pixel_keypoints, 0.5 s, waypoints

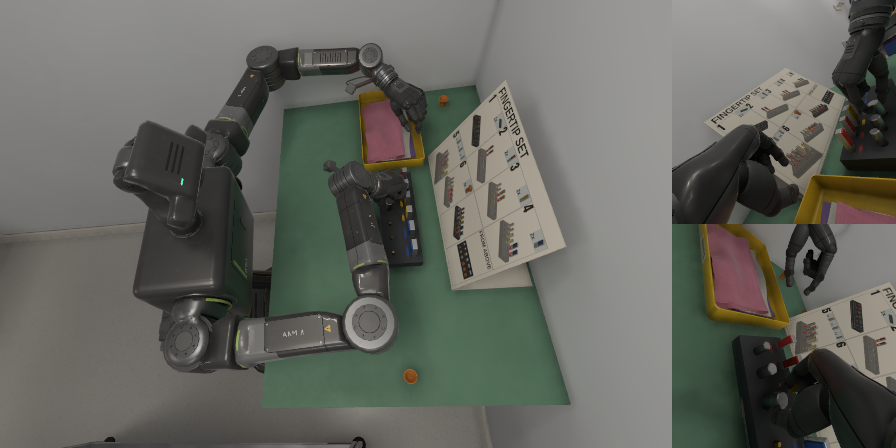R 147 -63 890, 28 55 79, 71 -67 22, 8, tips 16 29 124, 15 60 126, 7 45 63, -10 42 56, -22 42 51. L 220 -272 926, 44 71 55, -47 -34 81, 14, tips 15 -26 124, 15 -68 126, 6 -43 74, -10 -40 66, -21 -39 60. Base. Camera 846, -14 -44 -89

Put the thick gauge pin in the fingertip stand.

R545423508550469508555462506t500514496i502486495m500500500r500500500l500500500 L562298499571356503581357496t500500500i500501500m500500500r500500499l500500500 B500500500
